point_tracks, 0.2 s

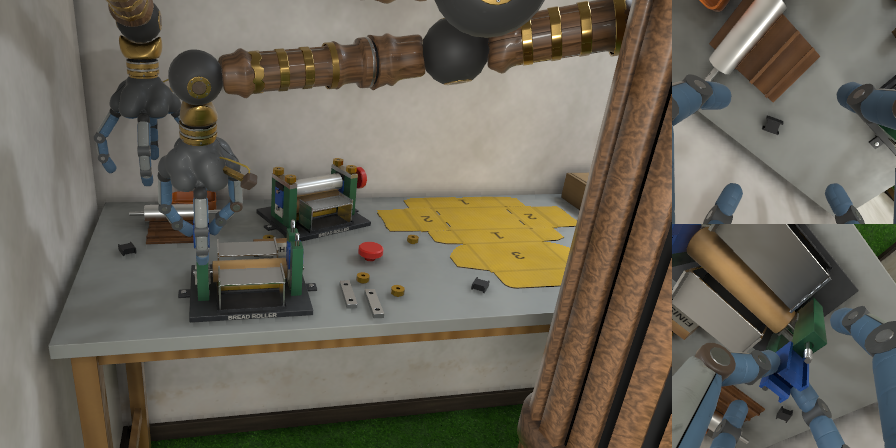R -241 5 1044, -10 80 58, -98 3 -21, 21, tips 0 -19 178, 72 0 187, 0 22 178, -71 0 187. L -381 -123 1191, -6 91 42, 98 -3 20, 134, tips 0 77 179, 76 0 178, 1 -77 179, -76 0 179. Base. Camera 594, 6 -91 -41
0: (198.8, 168.4, 0.974)
1: (212.7, 225.3, 1.048)
2: (189.4, 226.0, 1.039)
3: (0.000, -0.019, 0.178)
4: (0.072, 0.000, 0.187)
5: (0.000, 0.022, 0.178)
6: (-0.071, 0.000, 0.187)
10: (145.0, 105.4, 1.141)
11: (188.2, 162.9, 1.207)
12: (110.1, 163.6, 1.176)
13: (0.000, 0.077, 0.179)
14: (0.076, 0.000, 0.178)
15: (0.001, -0.077, 0.179)
16: (-0.076, 0.000, 0.179)
base: (0.000, 0.000, 0.000)

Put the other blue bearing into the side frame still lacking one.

0: (198.6, 169.5, 0.974)
1: (208.3, 226.4, 1.047)
2: (193.4, 226.9, 1.042)
3: (0.000, 0.005, 0.163)
5: (0.000, -0.013, 0.154)
6: (-0.072, 0.000, 0.187)
10: (145.0, 105.4, 1.140)
11: (188.1, 162.9, 1.207)
12: (110.1, 163.6, 1.176)
13: (0.000, 0.076, 0.179)
14: (0.076, 0.000, 0.179)
15: (0.001, -0.076, 0.179)
16: (-0.077, 0.000, 0.179)
